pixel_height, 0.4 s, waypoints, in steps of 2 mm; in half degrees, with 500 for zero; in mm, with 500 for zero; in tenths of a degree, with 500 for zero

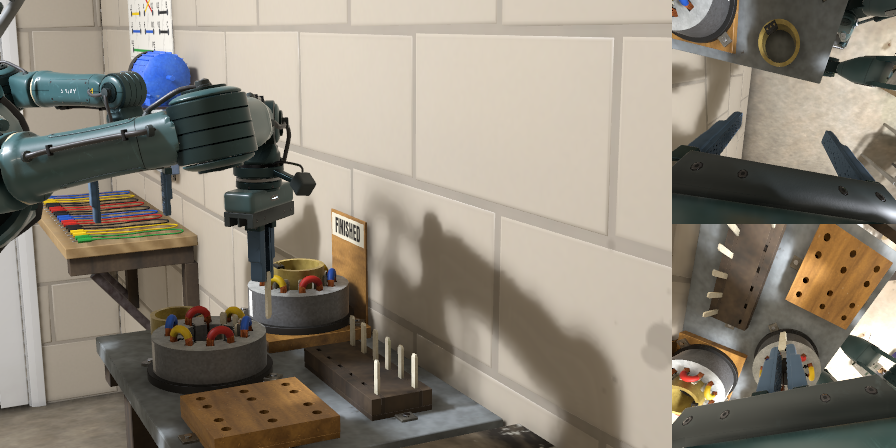R -110 346 1372, 0 100 0, -46 0 -89, 9. L -357 320 1705, 1 100 1, -92 2 -40, 110. Base. Camera 1367, 0 20 98, 100 2 0

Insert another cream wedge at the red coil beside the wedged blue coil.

R220273505500548500491 L131211523 B500500500
